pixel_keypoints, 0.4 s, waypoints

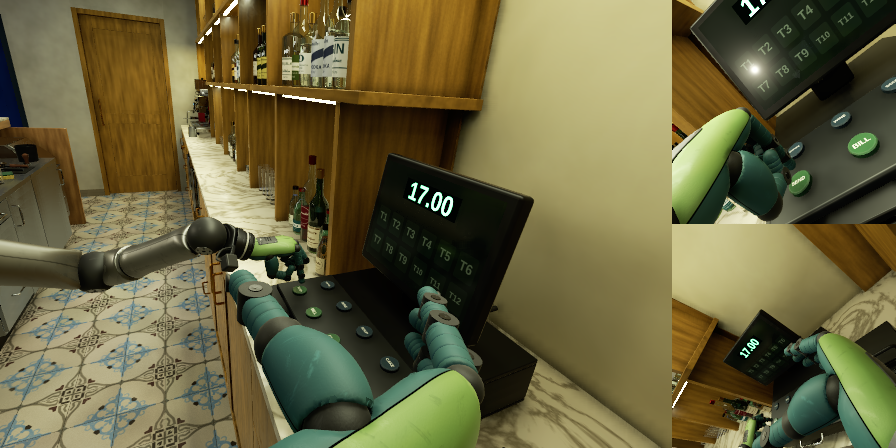R 4 45 203, -22 -34 91, 94 17 29, 96, tips 15 -12 123, 21 106 124, 4 106 125, -13 107 122, -28 104 102. L -81 122 771, 40 77 50, -83 53 -15, 0, tips 21 -44 80, 18 -48 125, 6 -44 75, -10 -40 66, -22 -39 60. Camera 1476, 6 -93 -36

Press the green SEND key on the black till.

R610908500 L436534519457595519465588520t500500500i500500500m500500501r500500500l500500500
